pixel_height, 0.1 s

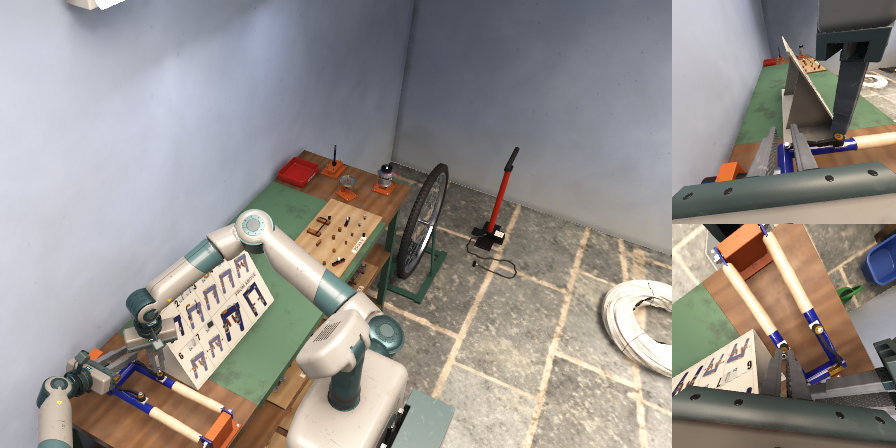R -416 1417 977, 0 100 0, -93 0 -38, 8. L -511 1418 1017, 41 42 81, 89 0 -45, 25. Base. Camera 1568, 4 66 75, 100 -6 0

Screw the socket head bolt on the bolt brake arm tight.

R157366148500500500492 L128354144500501500500 B500500500
